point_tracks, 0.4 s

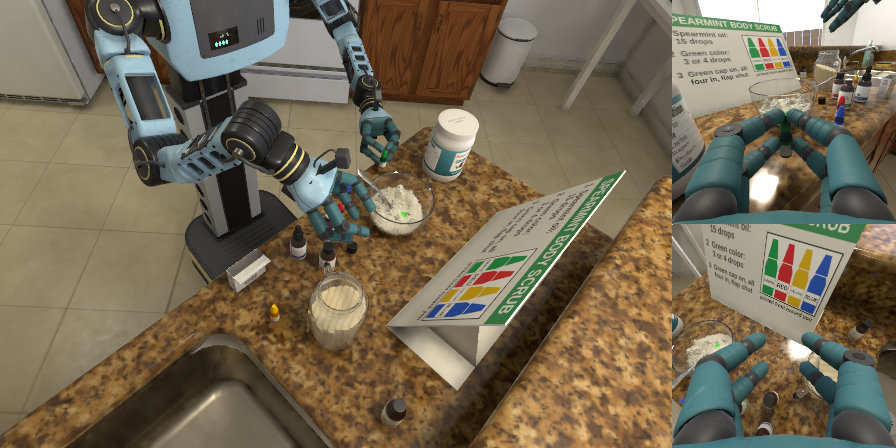R 35 -5 690, 70 56 45, -23 77 -60, 36, tips 19 -26 131, 19 26 131, -19 26 131, -19 -26 131. L 116 -173 1017, 15 83 -54, -99 12 -10, 1, tips 19 10 130, 19 -7 130, -19 -11 131, -19 16 131. Base. Camera 1681, 7 -60 -80
0: (302.9, 175.3, 0.636)
1: (359.7, 207.2, 0.707)
2: (352.8, 233.3, 0.673)
3: (0.019, -0.026, 0.131)
4: (0.019, 0.026, 0.131)
5: (-0.019, 0.026, 0.131)
6: (-0.019, -0.026, 0.131)
10: (372.9, 116.9, 1.081)
11: (378.7, 151.8, 1.016)
12: (387.1, 150.9, 1.018)
13: (0.019, 0.010, 0.130)
14: (0.019, -0.007, 0.130)
15: (-0.019, -0.011, 0.131)
16: (-0.019, 0.016, 0.131)
base: (0.000, 0.000, 0.000)

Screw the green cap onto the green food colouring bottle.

0: (302.8, 175.7, 0.636)
1: (359.7, 207.6, 0.707)
2: (352.6, 233.8, 0.673)
5: (-0.019, 0.025, 0.131)
10: (372.6, 125.0, 1.113)
11: (379.6, 157.8, 1.044)
12: (387.3, 157.1, 1.047)
13: (0.019, 0.008, 0.129)
14: (0.019, -0.005, 0.129)
15: (-0.019, -0.002, 0.128)
16: (-0.019, 0.006, 0.127)
